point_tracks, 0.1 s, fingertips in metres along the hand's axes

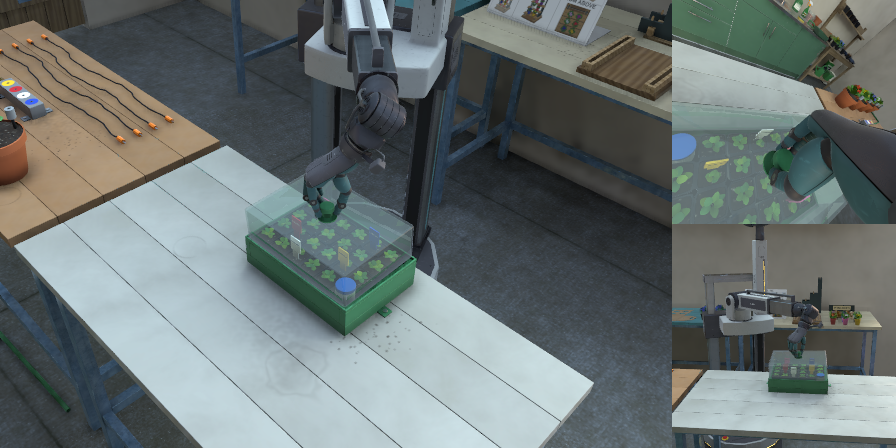R -19 -29 1340, 4 77 64, -100 5 0, 19, tips 16 28 122, 21 64 123, 4 60 123, -13 57 119, -28 59 108. Base. Camera 1852, 2 -77 -64
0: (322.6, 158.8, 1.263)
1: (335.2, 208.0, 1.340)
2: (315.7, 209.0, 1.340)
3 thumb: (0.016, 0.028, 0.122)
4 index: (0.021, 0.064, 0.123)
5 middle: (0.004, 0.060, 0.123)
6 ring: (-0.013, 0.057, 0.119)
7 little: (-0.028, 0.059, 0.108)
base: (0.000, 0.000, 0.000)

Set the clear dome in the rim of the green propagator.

0: (323.2, 159.2, 1.264)
1: (331.0, 208.7, 1.341)
2: (318.9, 209.1, 1.341)
3 thumb: (0.016, 0.044, 0.117)
4 index: (0.021, 0.057, 0.121)
5 middle: (0.004, 0.055, 0.121)
7 little: (-0.028, 0.060, 0.108)
